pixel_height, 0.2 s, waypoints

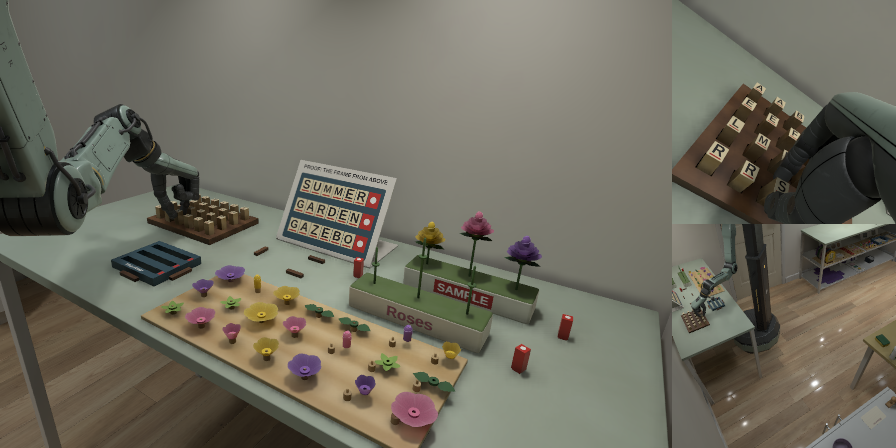R -382 394 1032, 2 100 3, 58 -3 81, 1, tips 19 41 148, 21 71 150, 8 52 83, -13 48 74. Camera 445, 1 38 93, 100 -3 0

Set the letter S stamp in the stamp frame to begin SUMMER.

R176199077500500501499t502514496i502487495m500500494r500501496
